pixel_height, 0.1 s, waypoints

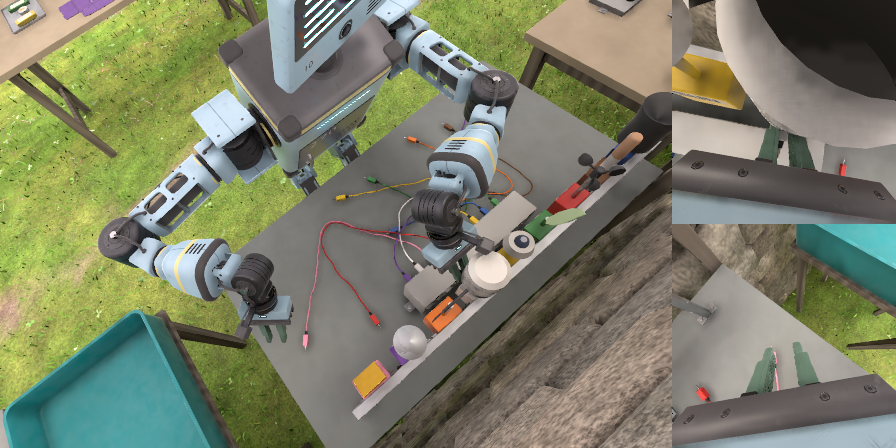R -277 835 84, -1 87 -49, -100 0 1, 26. L 163 785 208, 32 86 -39, -78 1 -62, 14. Base. Camera 972, -14 90 40, 99 16 0

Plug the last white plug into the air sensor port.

R275335138500500500500 L461272188500500500513 B500500500
